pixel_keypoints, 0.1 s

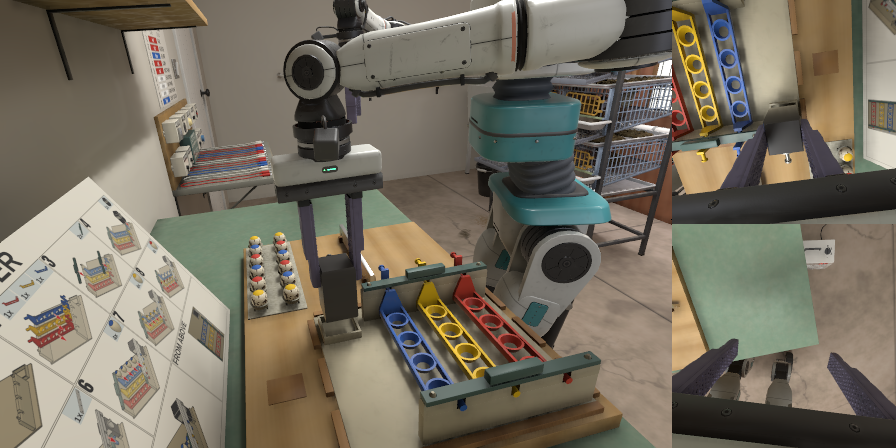R 50 -292 1056, 7 92 39, 13 -40 91, 128. L -1 66 539, 8 91 40, -97 16 -17, 45. Base. Camera 396, -7 -92 -39

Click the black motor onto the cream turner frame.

R515265500 L492462513479589513517578510 B500500500
